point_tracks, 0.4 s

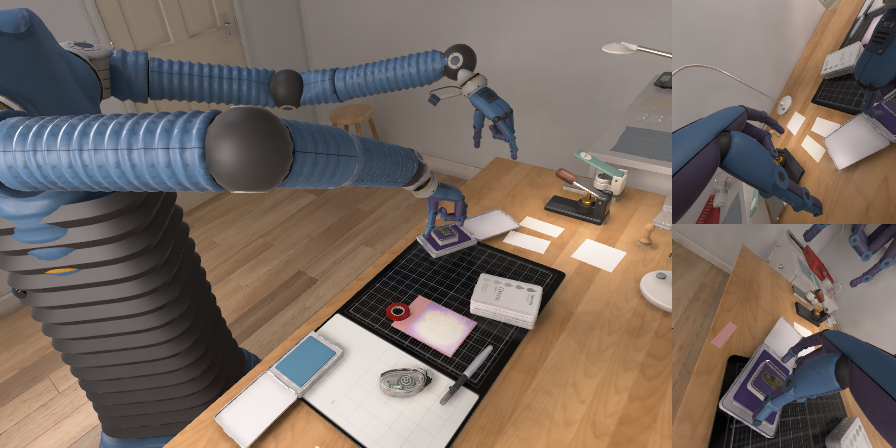R 273 9 1130, 15 81 57, 94 -30 17, 54, tips 15 -7 142, 14 90 142, 7 35 74, -9 32 65. L 404 -191 1130, 31 79 53, -46 -36 81, 74, tips 15 21 141, 15 -103 142, 6 -34 81, -9 -32 71. Camera 731, -12 -82 -57
0: (441.6, 186.2, 1.061)
1: (429.0, 230.8, 1.123)
2: (455.3, 222.1, 1.136)
3: (0.015, -0.007, 0.142)
4: (0.014, 0.090, 0.142)
5: (0.007, 0.035, 0.074)
6: (-0.009, 0.032, 0.065)
10: (487.5, 104.1, 1.067)
11: (480.2, 143.9, 1.168)
12: (508.2, 152.2, 1.092)
13: (0.015, 0.021, 0.141)
14: (0.015, -0.103, 0.142)
15: (0.006, -0.034, 0.081)
16: (-0.009, -0.032, 0.071)

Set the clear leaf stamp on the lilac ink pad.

0: (429.0, 157.1, 1.030)
1: (413.2, 205.8, 1.090)
2: (447.6, 194.8, 1.106)
3: (0.015, -0.021, 0.141)
4: (0.015, 0.103, 0.142)
5: (0.007, 0.034, 0.080)
6: (-0.009, 0.031, 0.070)
10: (487.5, 104.0, 1.066)
11: (480.1, 143.8, 1.168)
12: (508.2, 152.1, 1.092)
13: (0.015, 0.020, 0.141)
14: (0.015, -0.102, 0.142)
